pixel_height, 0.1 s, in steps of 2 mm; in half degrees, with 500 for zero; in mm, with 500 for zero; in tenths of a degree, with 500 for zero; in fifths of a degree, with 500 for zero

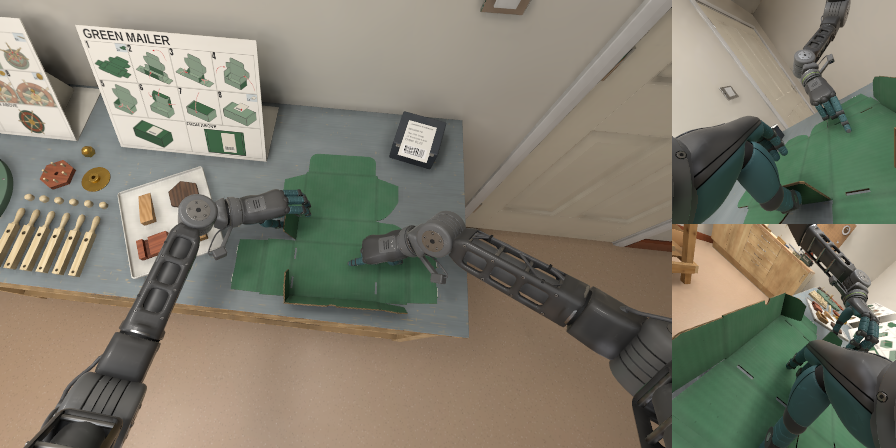R 95 785 207, -1 100 6, -100 -1 -1, 69, tips 14 -14 122, 18 106 124, 5 33 83, -9 30 78. L -99 732 302, 46 87 16, -83 49 -27, 53, tips 15 -12 124, 21 -80 125, 4 -80 125, -12 -81 122. Base. Head 0 69. Camera 1617, 0 93 36, 100 0 0

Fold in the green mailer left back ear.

R375265410498499499485t503504501i503498501m500500500r500500500 L311218443498500504499t500499500i500500500m500500500r500500500 B500500500 E501500
